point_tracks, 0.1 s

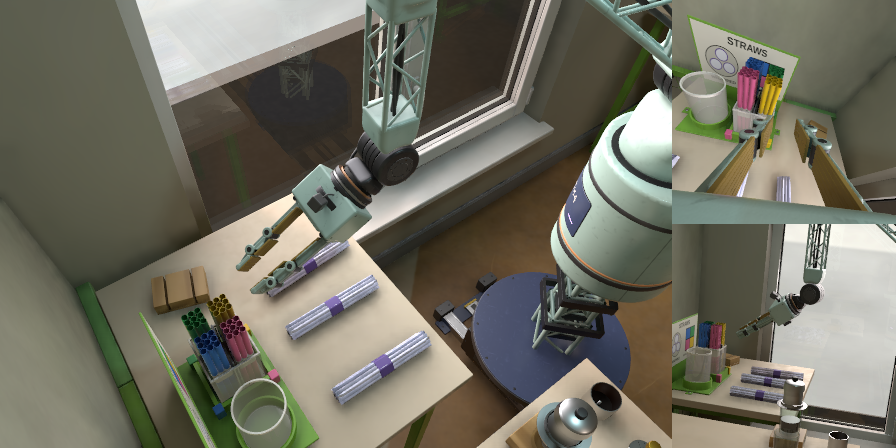R -153 95 993, -72 65 25, -56 -75 35, 44. Base. Camera 1802, -1 -62 -79
0: (299.7, 232.1, 0.963)
1: (264.3, 285.1, 0.982)
2: (247.7, 259.2, 1.004)
base: (0.000, 0.000, 0.000)

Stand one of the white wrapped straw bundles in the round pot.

0: (295.1, 229.5, 0.970)
1: (267.5, 282.0, 1.009)
2: (249.9, 255.6, 1.031)
